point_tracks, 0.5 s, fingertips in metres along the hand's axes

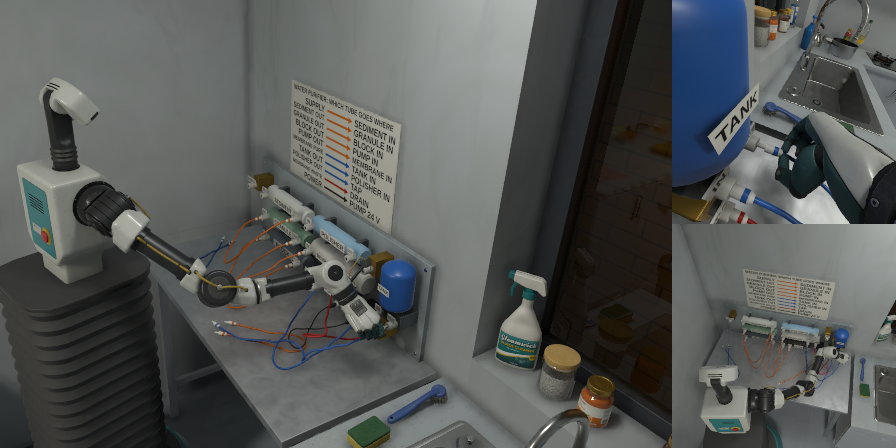R 114 314 1700, 29 74 61, 56 39 -73, 0, tips 16 36 107, 19 53 108, 7 45 63, -10 43 56, -22 42 51. Base. Camera 1970, 5 -90 -44
0: (364.2, 306.5, 1.627)
1: (373.1, 332.5, 1.708)
2: (377.4, 336.2, 1.693)
3 thumb: (0.016, 0.036, 0.107)
4 index: (0.019, 0.053, 0.108)
5 middle: (0.007, 0.045, 0.063)
6 ring: (-0.010, 0.043, 0.056)
7 little: (-0.022, 0.042, 0.051)
base: (0.000, 0.000, 0.000)

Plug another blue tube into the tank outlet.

0: (365.1, 304.4, 1.629)
1: (374.2, 330.2, 1.710)
2: (378.5, 333.9, 1.695)
3 thumb: (0.019, 0.049, 0.100)
4 index: (0.022, 0.041, 0.101)
5 middle: (0.007, 0.044, 0.063)
7 little: (-0.021, 0.041, 0.051)
